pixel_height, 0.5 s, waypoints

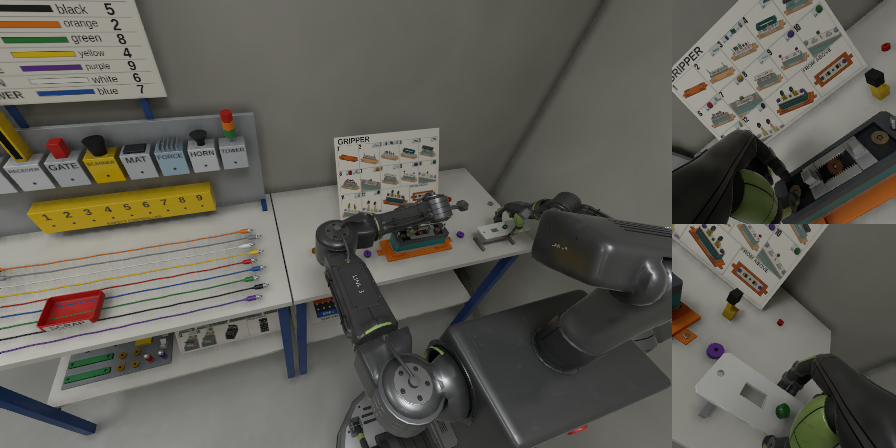R 645 735 721, 2 100 0, -27 0 96, 50, tips 14 13 124, 23 78 125, 6 79 125, -10 43 56, -22 42 51. L 282 711 666, 1 100 0, 28 0 -96, 5, tips 15 -33 124, 16 -61 125, 6 -44 74, -10 -40 66, -22 -39 59. Base. Camera 815, 5 72 69, 100 -7 0

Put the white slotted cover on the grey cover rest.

R496236025500500500485t502524496i499488498m500488497r500499500l500500500 L405230097501500499499t500499499i500500500m500500500r500501500l500500500 B500500500
